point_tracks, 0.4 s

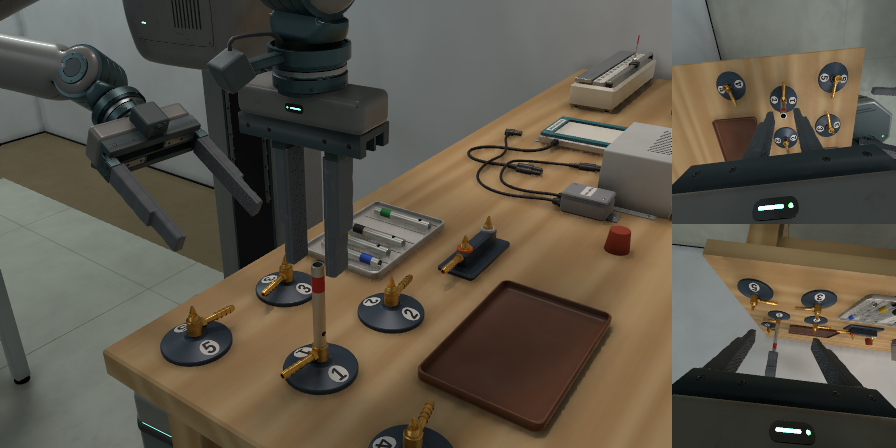R -141 -6 750, 66 69 -28, 65 -35 67, 104. L -19 29 622, 2 89 46, -83 -24 50, 36. Camera 446, -1 -89 -45
0: (153.4, 149.9, 0.784)
1: (169.8, 237.6, 0.709)
2: (253.1, 200.4, 0.792)
10: (311.2, 135.1, 0.567)
11: (292.1, 246.0, 0.636)
12: (339.5, 261.4, 0.608)

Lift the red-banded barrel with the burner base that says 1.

0: (153.5, 149.8, 0.784)
1: (169.9, 237.5, 0.709)
2: (253.2, 200.4, 0.792)
10: (314.6, 181.5, 0.588)
11: (295.1, 284.7, 0.656)
12: (341.1, 301.3, 0.628)
